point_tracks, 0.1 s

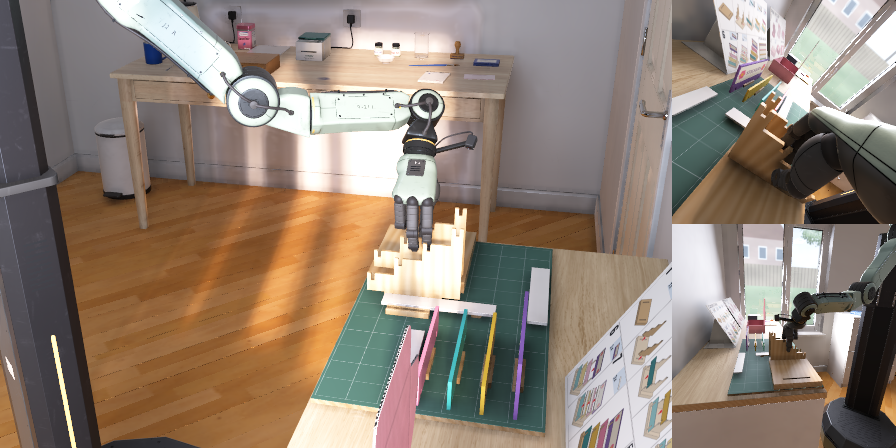R 167 32 1580, 2 94 34, -26 33 -91, 17, tips 19 37 148, 31 74 150, 8 74 150, -14 51 71. Base. Camera 793, -2 -91 -42
0: (422.2, 180.1, 1.540)
1: (422.5, 236.1, 1.597)
2: (419.4, 242.7, 1.563)
3: (0.019, 0.037, 0.148)
4: (0.031, 0.074, 0.150)
5: (0.008, 0.074, 0.150)
6: (-0.014, 0.051, 0.071)
base: (0.000, 0.000, 0.000)

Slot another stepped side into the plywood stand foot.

0: (416.4, 172.9, 1.537)
1: (420.9, 229.1, 1.594)
2: (417.4, 236.3, 1.557)
3: (0.019, 0.035, 0.148)
4: (0.031, 0.076, 0.150)
5: (0.008, 0.076, 0.150)
6: (-0.013, 0.049, 0.078)
